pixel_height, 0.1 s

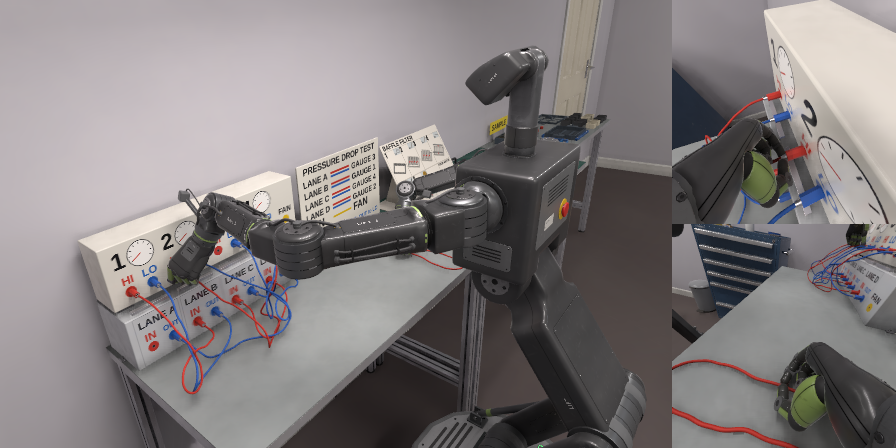R 199 734 1324, 31 89 -34, -73 -1 -68, 0, tips 18 38 107, 19 52 108, 7 45 63, -10 42 56, -22 42 51. L -405 567 973, -20 85 48, 63 -26 73, 0, tips 17 -40 104, 19 -55 108, 7 -45 62, -10 -43 56, -22 -42 51. Base. Camera 738, -3 42 91, 100 6 0

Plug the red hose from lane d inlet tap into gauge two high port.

R407257005500514500500t500507496i501494496m500500500r499500499l501499500 L187276173500500500500t502490494i503512492m500500500r500500500l500500500
